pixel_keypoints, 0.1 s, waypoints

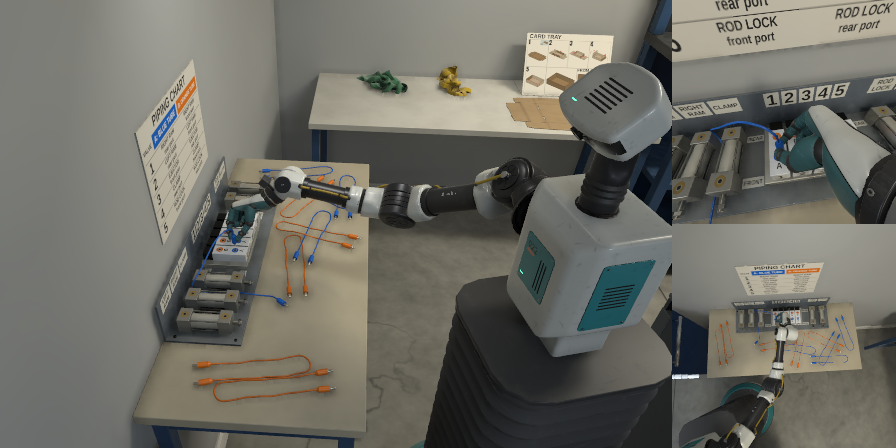R -280 35 1432, -30 95 2, -89 -29 36, 0, tips 15 39 124, 15 61 125, 7 45 63, -10 43 56, -22 41 51. Base. Camera 1864, 2 -79 -61

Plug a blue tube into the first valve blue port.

R411455498402518499396514499t502523490i505474489m500500500r500499500l501499501 B500500500
